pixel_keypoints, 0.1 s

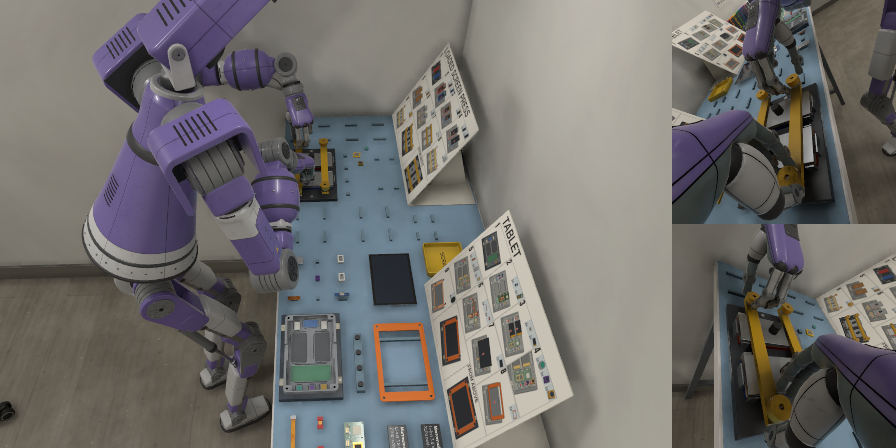R -105 -109 1539, 0 67 74, 57 -61 56, 39, tips 15 20 124, 23 74 125, 7 74 125, -10 40 66. L -112 -253 1672, 0 67 74, -42 -67 61, 17, tips 22 -34 123, 25 -68 126, 5 -63 125, -10 -43 55. Base. Camera 1112, 0 -68 -74

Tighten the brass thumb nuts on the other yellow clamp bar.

R459391500t500500500i500500500m500500500r500501499 L459325500460371497462377503t497479492i497517495m500511496r500500500
